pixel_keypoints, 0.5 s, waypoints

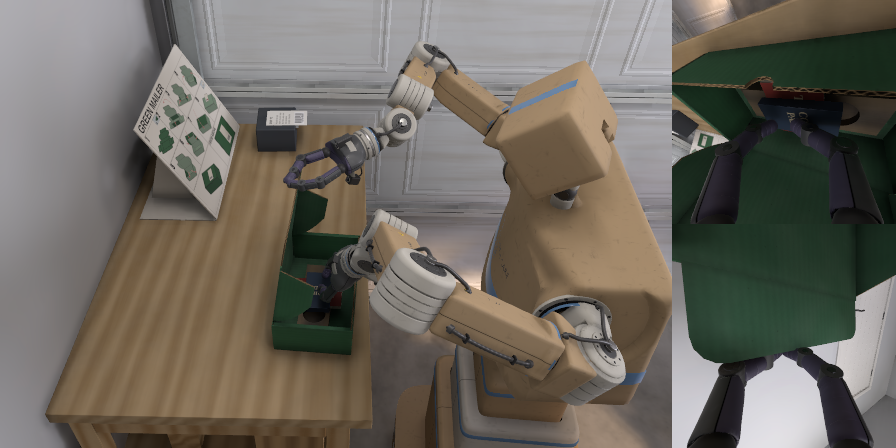R -81 -81 1145, -85 46 -24, 50 58 -64, 0, tips 0 -8 146, 0 5 146. L -24 119 1268, -39 31 87, -26 87 -42, 14, tips 0 15 146, 0 -15 147. Base. Camera 1825, 1 -74 -67

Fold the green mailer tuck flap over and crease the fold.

R529441539474464526481475524t500521488i500472482 L510564502484599501490572503t500508503i500500500 B500500500
